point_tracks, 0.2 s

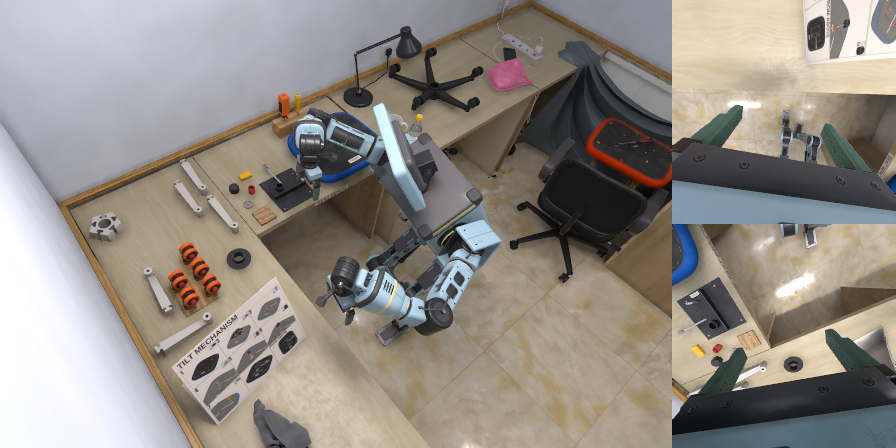R -101 -140 1641, -7 60 80, 46 73 -51, 110. L 10 260 1409, -7 59 80, -46 -73 50, 110. Base. Camera 2333, 7 -60 -80
0: (308.5, 162.3, 1.545)
1: (300.3, 173.3, 1.674)
2: (315.3, 197.5, 1.608)
10: (341.5, 286.8, 1.313)
11: (329.0, 288.3, 1.442)
12: (347.9, 322.1, 1.377)
base: (0.000, 0.000, 0.000)

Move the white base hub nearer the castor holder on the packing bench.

0: (308.5, 162.4, 1.545)
1: (300.5, 173.4, 1.673)
2: (315.4, 197.6, 1.608)
10: (341.6, 286.9, 1.313)
11: (329.2, 288.4, 1.442)
12: (348.0, 322.2, 1.376)
base: (0.062, -0.019, 0.043)
